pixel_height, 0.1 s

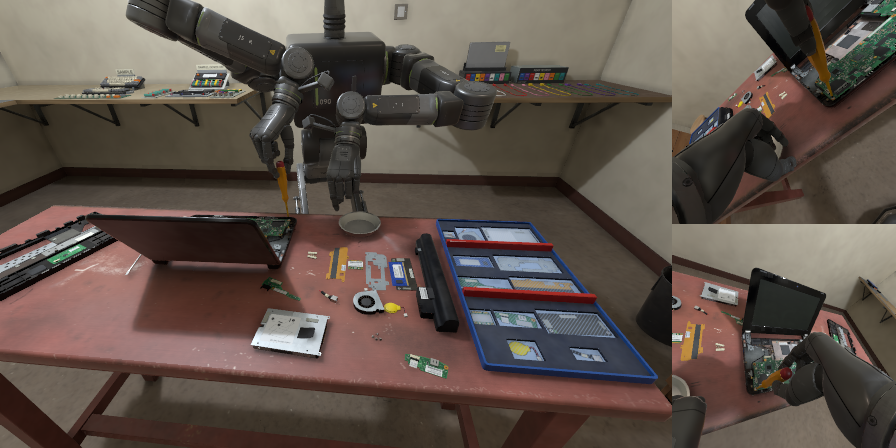R -130 257 627, 7 99 -9, -65 -2 -76, 8, tips 16 30 124, 16 60 126, 7 45 63, -10 43 56, -22 41 51. L -3 356 657, 0 100 0, 18 0 98, 9, tips 15 -30 125, 15 -64 126, 6 -43 75, -10 -40 66, -21 -39 60. Base. Camera 399, -1 54 84, 100 2 0

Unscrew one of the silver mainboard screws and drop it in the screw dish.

R279171139500442500492t501509498i502490497m500500500r500499501l500500500 L337201043t500500500i500500500m500500500r500501499l500500499 B500500500
